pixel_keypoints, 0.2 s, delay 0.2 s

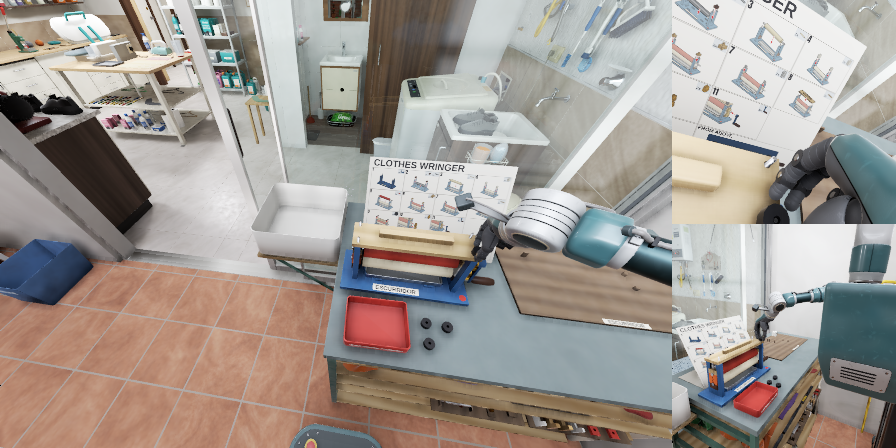R 335 60 542, -1 69 72, 53 -61 59, 29, tips 15 25 124, 24 69 126, 6 69 125, -10 41 66, -21 39 59. Base. Camera 634, 0 -69 -72

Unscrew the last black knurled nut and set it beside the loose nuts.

R670481504631539526653535482t500500500i500500500m500500500r500500500l500501499 B500500500
